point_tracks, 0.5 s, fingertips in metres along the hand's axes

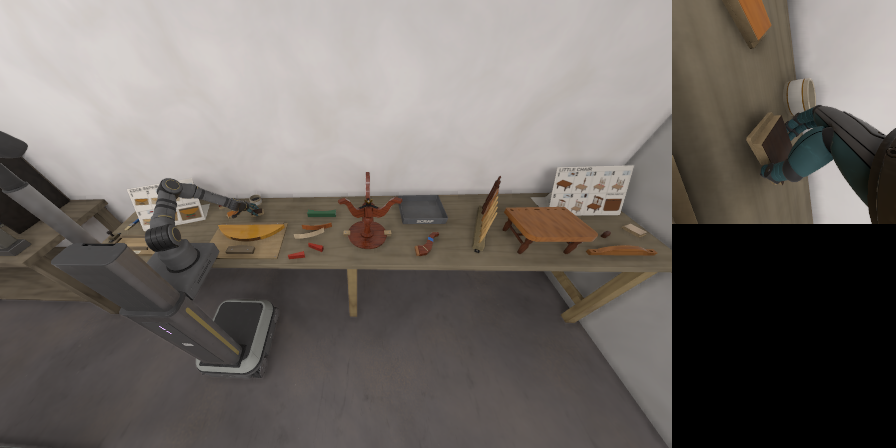R -536 -80 1517, 53 51 68, -26 -66 70, 47, tips 13 10 105, 18 69 105, 4 70 105. Base. Camera 1751, -7 -71 -70
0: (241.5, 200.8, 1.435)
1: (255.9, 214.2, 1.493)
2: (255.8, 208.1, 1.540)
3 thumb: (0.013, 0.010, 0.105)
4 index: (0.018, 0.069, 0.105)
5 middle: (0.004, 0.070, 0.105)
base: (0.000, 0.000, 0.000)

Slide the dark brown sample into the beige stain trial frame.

0: (222.3, 196.9, 1.375)
1: (238.9, 208.7, 1.450)
2: (237.2, 204.5, 1.484)
3 thumb: (0.014, 0.027, 0.103)
4 index: (0.017, 0.058, 0.104)
5 middle: (0.004, 0.063, 0.104)
